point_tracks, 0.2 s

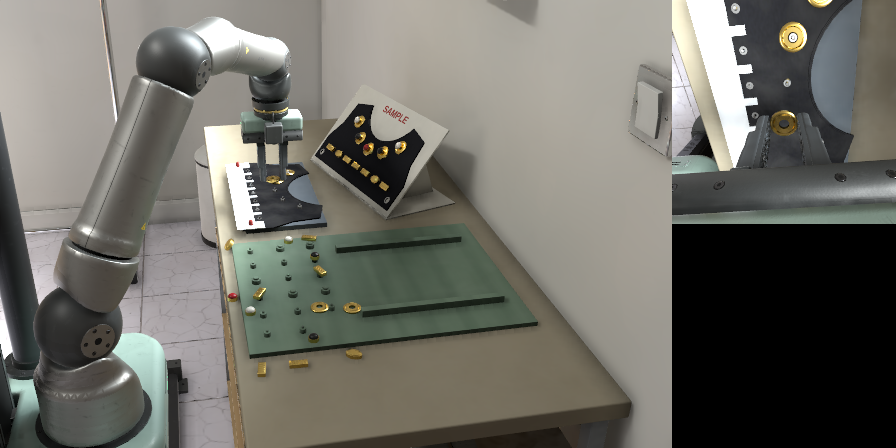R -121 -96 1519, -1 89 45, 98 -8 17, 26. Camera 671, 0 -89 -45
0: (270.0, 113.2, 1.465)
1: (259.8, 173.7, 1.515)
2: (283.9, 172.0, 1.523)

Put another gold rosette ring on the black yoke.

0: (271.5, 114.8, 1.496)
1: (268.3, 173.4, 1.549)
2: (278.6, 172.7, 1.552)
